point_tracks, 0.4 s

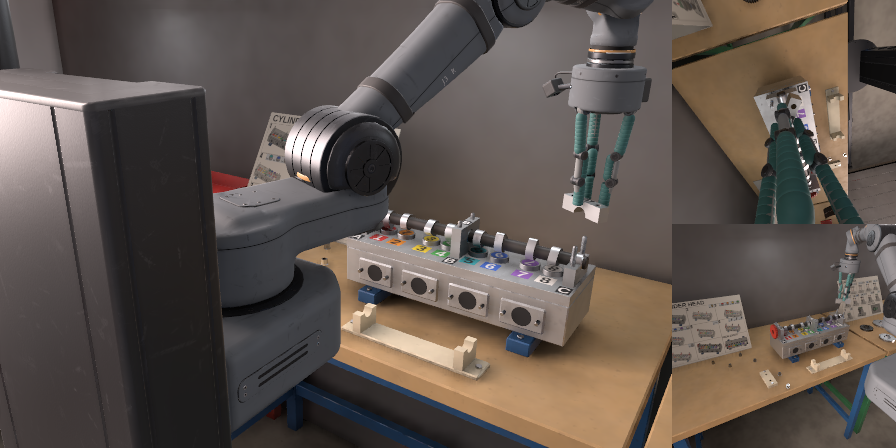R 402 -46 940, 0 94 35, -17 34 -92, 28. Base. Camera 1359, 0 -94 -34
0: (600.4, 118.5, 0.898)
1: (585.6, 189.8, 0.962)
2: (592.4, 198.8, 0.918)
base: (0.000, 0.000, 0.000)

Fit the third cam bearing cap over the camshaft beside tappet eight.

0: (597.0, 129.2, 0.904)
1: (591.0, 201.3, 0.958)
2: (582.3, 207.0, 0.932)
